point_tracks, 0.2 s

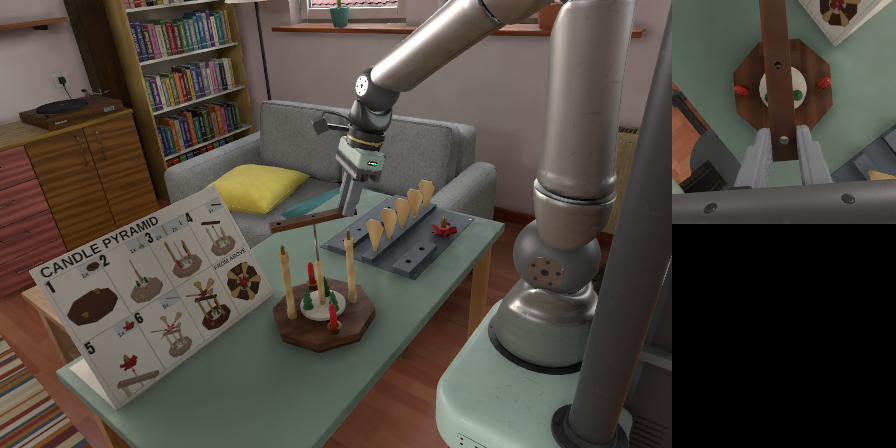R 20 -33 890, -23 89 39, -31 -45 84, 22. Base. Camera 642, -7 -87 -48
0: (361.6, 145.0, 0.844)
1: (349.1, 210.0, 0.873)
2: (341.8, 200.9, 0.908)
base: (0.000, 0.000, 0.000)

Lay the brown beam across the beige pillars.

0: (362.1, 150.0, 0.848)
1: (347.5, 212.0, 0.886)
2: (344.0, 207.5, 0.903)
